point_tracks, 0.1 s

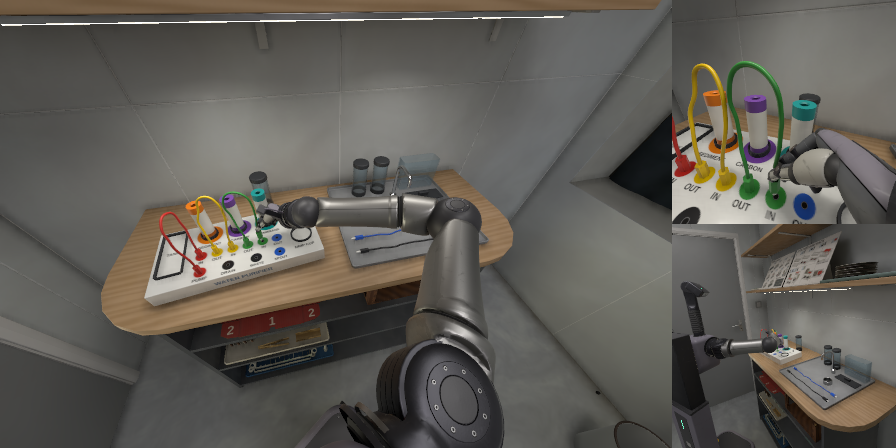R -216 9 628, -70 60 38, -21 -68 70, 0, tips 13 36 105, 13 49 107, 5 38 52, -8 36 47. Base. Head -43 45. Camera 1410, 0 -71 -70
0: (284.4, 198.5, 0.583)
1: (258.0, 228.6, 0.622)
2: (258.2, 223.7, 0.635)
3: (0.013, 0.036, 0.105)
4: (0.013, 0.049, 0.107)
5: (0.005, 0.038, 0.052)
6: (-0.008, 0.036, 0.047)
base: (0.000, 0.000, 0.000)
head: (-0.742, 0.780)

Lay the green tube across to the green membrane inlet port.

0: (282.5, 198.5, 0.581)
1: (258.2, 229.6, 0.623)
2: (258.4, 224.7, 0.637)
3: (0.021, 0.083, 0.072)
4: (0.025, 0.001, 0.070)
